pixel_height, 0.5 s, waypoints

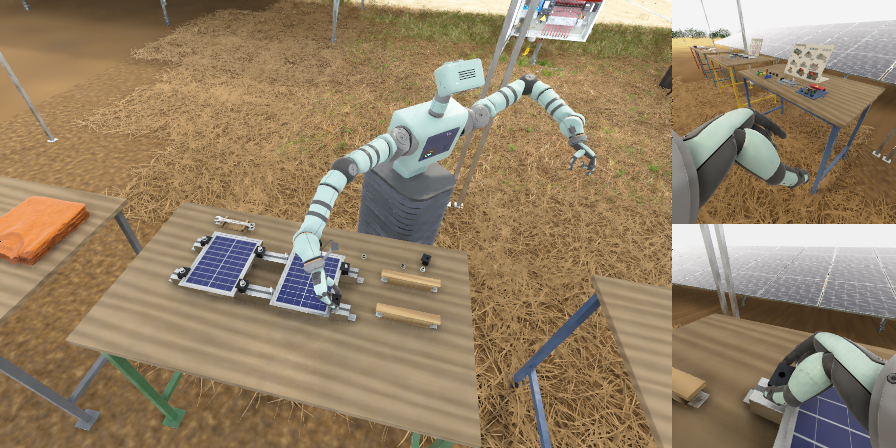R 30 883 571, 65 74 -18, -23 -3 -97, 20, tips 12 16 104, 12 59 105, 5 38 53. L 1016 771 1134, -39 71 -58, -84 -1 54, 34, tips 13 -7 105, 13 -71 105, 5 -36 63. Base. Camera 966, 2 70 72, 100 -3 0

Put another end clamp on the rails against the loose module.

R337301078494502493485t502520495i503481494m500499501 L579170195500501500501t500500500i500500500m500500500 B500500500
